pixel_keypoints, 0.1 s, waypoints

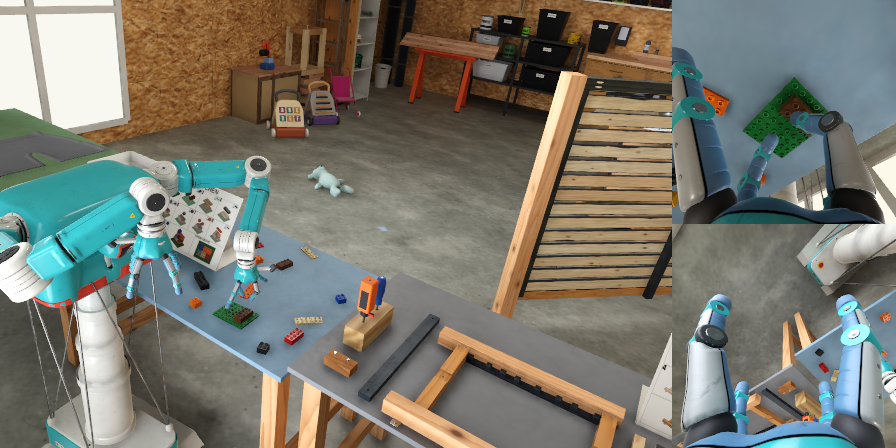R -423 129 1214, -10 89 45, 48 -36 80, 126, tips 0 -73 123, 72 0 123, 0 72 123, -72 0 123. L -303 245 1772, -7 88 47, 84 30 -46, 23, tips 0 18 123, 96 0 109, 0 -18 123, -95 0 110. Base. Camera 1129, 10 -89 -45

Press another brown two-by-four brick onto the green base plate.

R317514500 L427523558433571554422562557t500500500i500500500r498500498 B499500500
